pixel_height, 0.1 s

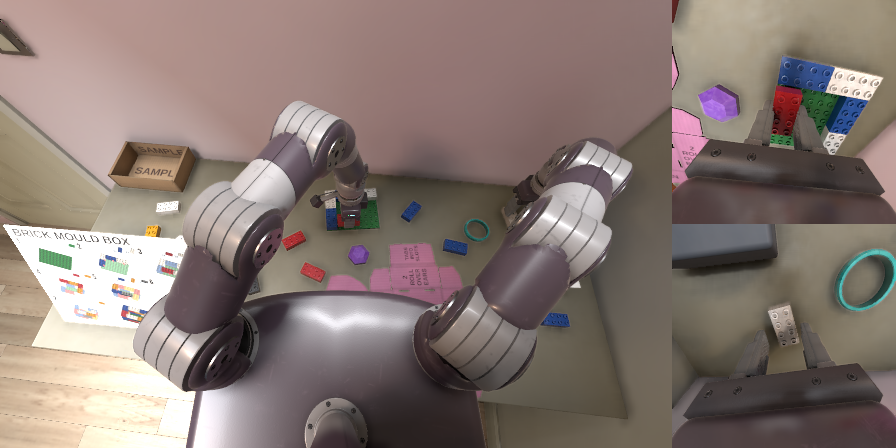R 531 798 450, 0 100 0, -100 0 -2, 46. L 35 801 425, 1 100 0, -6 0 100, 30. Base. Head 0 63. Camera 847, 0 89 45, 100 0 0

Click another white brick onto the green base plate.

R515212037500491500500 L347219036501500500470 B500500500
